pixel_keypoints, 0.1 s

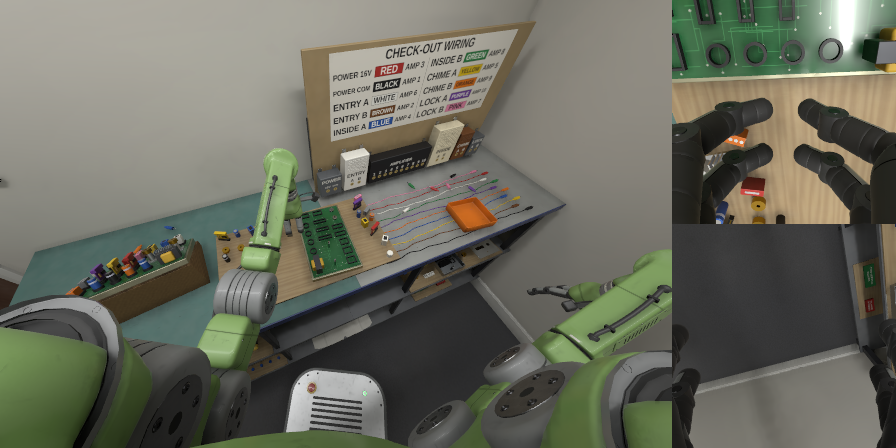R 565 241 569, 0 62 79, -12 -78 61, 126, tips 18 -74 147, 18 74 147, -18 74 147, -18 -74 147. L -138 11 748, -1 62 79, 24 77 -60, 16, tips 18 17 145, 18 -16 144, -18 -16 144, -18 16 144. Base. Camera 724, 0 -62 -79

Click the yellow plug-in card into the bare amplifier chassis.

R763616500742688500700599500m500500500 L435464509443511502442494511t500505502i500494502m500494502r500506502 B500500500
